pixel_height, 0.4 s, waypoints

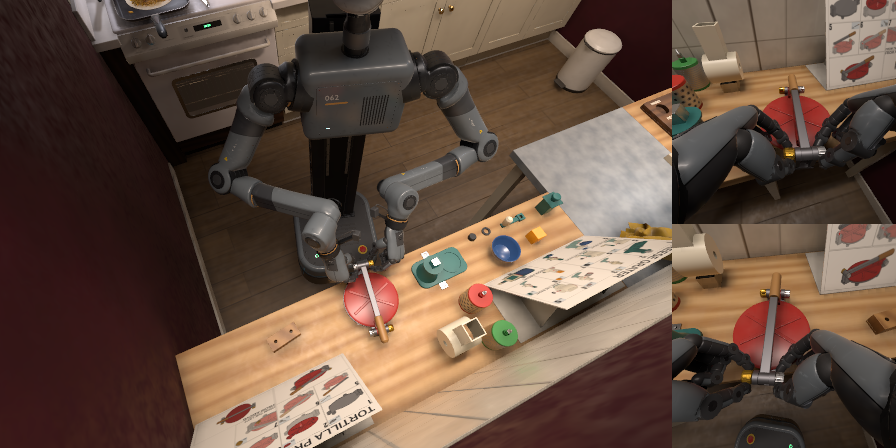R 91 1011 366, 47 79 39, -3 46 -89, 4, tips 15 33 124, 25 62 124, 6 44 66, -13 41 58. L 151 1011 382, -53 84 -14, -47 -16 87, 3, tips 16 -33 123, 25 -62 124, 6 -44 66, -13 -41 58. Base. Camera 1070, 3 89 45, 100 -4 0

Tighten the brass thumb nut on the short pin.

R352266059557500515496t503516495i499488496m500501497r500501499 L372260058444501486497t503487496i499513495m500500498r500500500 B500500500
